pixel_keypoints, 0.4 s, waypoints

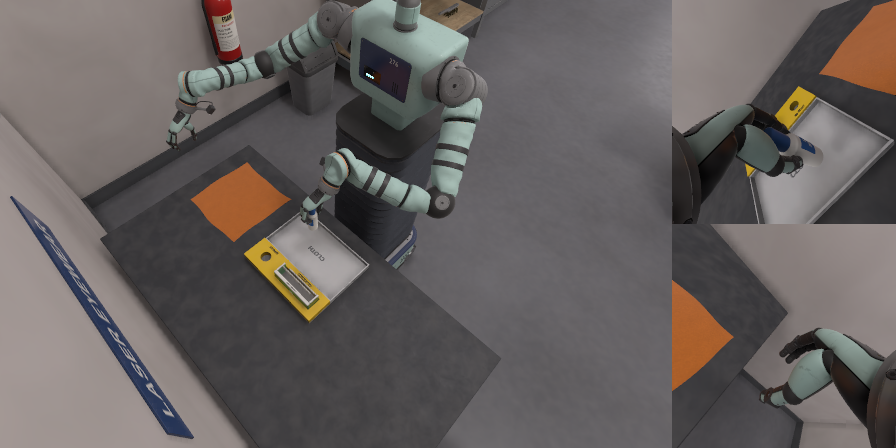R -509 -275 1268, -2 54 84, -71 59 -39, 52, tips 12 7 105, 17 72 106, 3 71 105. L -72 -25 1147, -2 54 84, 78 -52 35, 24, tips 13 -19 104, 18 -58 105, 3 -55 105. Base. Camera 1083, 2 -54 -84

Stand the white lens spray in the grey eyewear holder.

R338336499360369501340387498t500499500i500500500m500500500 L474450500479483497472490502t502481495i499513496m500506498 B496455490
